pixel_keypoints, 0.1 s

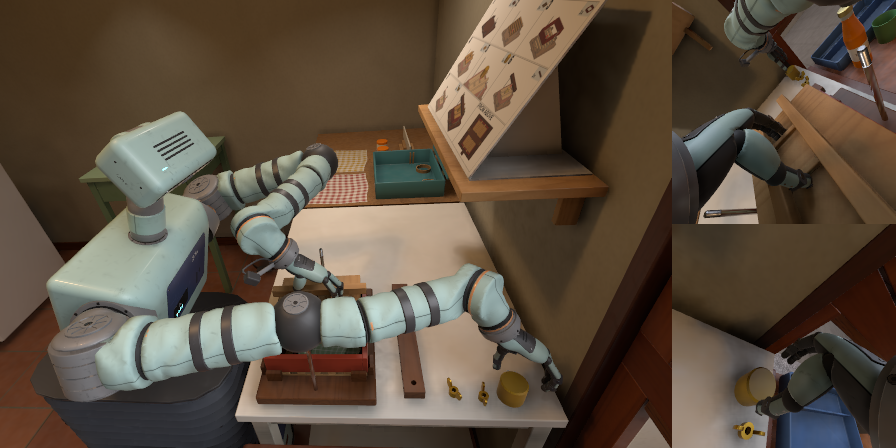R 332 268 635, 8 83 55, 87 20 -44, 66, tips 12 0 104, 17 78 105, 3 79 105. L -38 160 738, 10 83 56, -99 5 11, 62, tips 14 -2 105, 17 -77 106, 3 -77 105. Base. Camera 1455, -8 -83 -55

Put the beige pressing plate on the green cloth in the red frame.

R697653501655706503710735499t500500500i500500500m500499500 L473554511465620509496619511t502470497i500520499m500507500 B500500500
